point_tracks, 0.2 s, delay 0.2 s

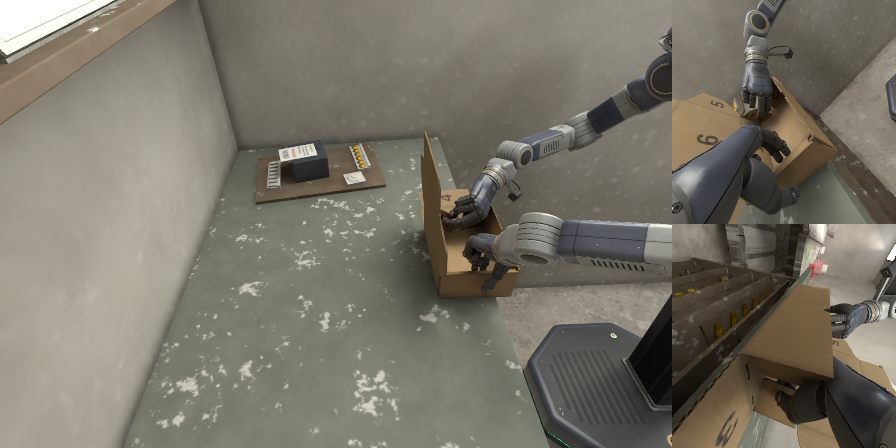R 285 -11 1040, -83 40 38, -4 64 -77, 0, tips 16 44 121, 23 57 124, 6 54 124, -10 43 56, -22 42 51. L 309 111 862, -15 76 63, -6 63 -77, 40, tips 15 -20 124, 24 -76 126, 6 -74 126, -10 -40 66, -22 -39 60. Base. Camera 1575, -9 -76 -64
0: (493.1, 199.0, 0.994)
1: (446.2, 216.4, 1.048)
2: (447.5, 221.3, 1.032)
3: (0.016, 0.044, 0.121)
4: (0.023, 0.057, 0.124)
5: (0.006, 0.054, 0.124)
6: (-0.010, 0.043, 0.056)
7: (-0.022, 0.042, 0.051)
10: (505.0, 233.3, 0.786)
11: (484.8, 286.4, 0.838)
12: (478.5, 265.4, 0.885)
13: (0.015, -0.020, 0.124)
14: (0.024, -0.076, 0.126)
15: (0.006, -0.074, 0.126)
16: (-0.010, -0.040, 0.066)
17: (-0.022, -0.039, 0.060)
base: (0.000, 0.000, 0.000)

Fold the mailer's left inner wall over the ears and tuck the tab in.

0: (493.1, 199.8, 0.996)
1: (446.1, 216.9, 1.048)
2: (447.4, 221.9, 1.033)
3: (0.017, 0.070, 0.107)
4: (0.021, 0.043, 0.118)
5: (0.004, 0.034, 0.109)
6: (-0.010, 0.044, 0.055)
7: (-0.021, 0.042, 0.051)
10: (505.7, 237.8, 0.796)
11: (481.0, 290.0, 0.843)
12: (475.2, 272.0, 0.888)
13: (0.015, -0.025, 0.124)
14: (0.024, -0.073, 0.125)
15: (0.006, -0.071, 0.125)
17: (-0.021, -0.039, 0.059)
